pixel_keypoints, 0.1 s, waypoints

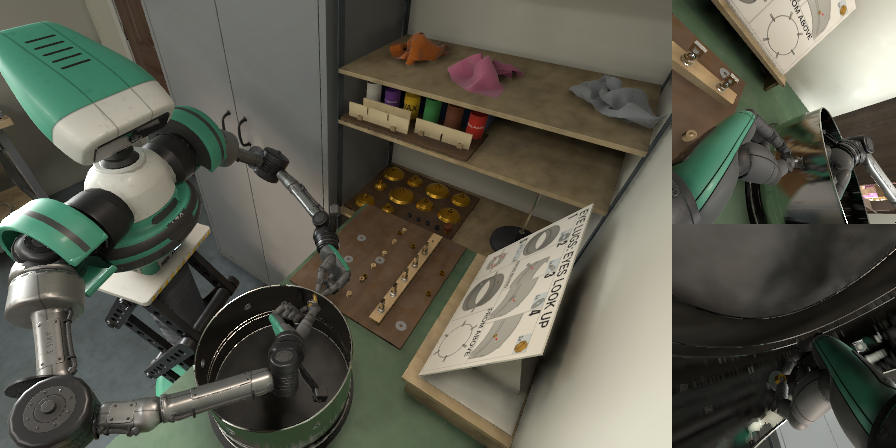R -61 186 855, 46 -60 66, -65 28 71, 5, tips 18 32 106, 19 60 108, 7 45 63, -10 42 56, -22 42 51. L -33 161 882, -47 59 -66, -84 -53 13, 0, tips 15 -39 124, 16 -53 125, 7 -45 62, -10 -43 56, -22 -42 51. Base. Camera 833, 0 -73 -68

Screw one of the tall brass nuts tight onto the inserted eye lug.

R445682501475614497472623504t500496501i499505500m500498508r500499506l500498505 L508549502484594497487603510t502488496i503513494m500501501r500500500l500500500 B500500500
